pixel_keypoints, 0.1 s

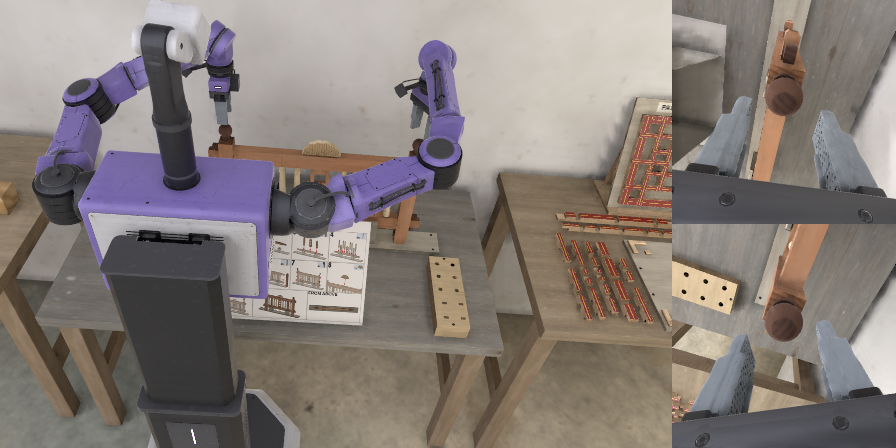R 236 -258 1488, -7 72 69, -49 -63 60, 52. L -303 -299 1475, -7 72 69, 1 -69 72, 52. Base. Camera 1276, 7 -72 -69

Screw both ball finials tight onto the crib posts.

R592310510593377509573356509 L385284510388332511388355508 B500500500
